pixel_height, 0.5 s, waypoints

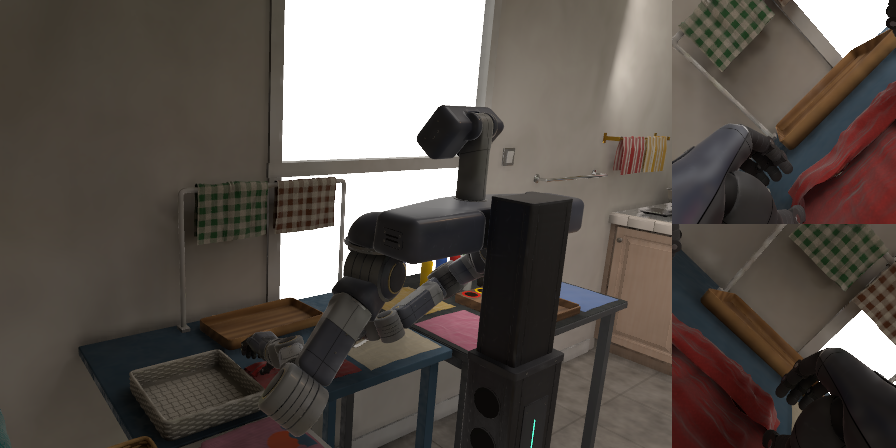R 9 665 1427, -32 85 42, -64 -52 56, 35, tips 15 22 124, 21 72 125, 4 72 125, -12 73 122, -28 74 110. L -170 665 1293, -32 85 43, 36 52 -77, 34, tips 15 -22 124, 21 -71 126, 4 -71 125, -12 -72 122, -28 -74 109. Base. Camera 706, 1 22 98, 100 -4 0

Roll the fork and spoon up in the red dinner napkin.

R333338060497500497508t500497500i500504500m500503500r500503500l500503500 L264358061497500498509t500505500i500496500m500496500r500496500l500496500 B500500500
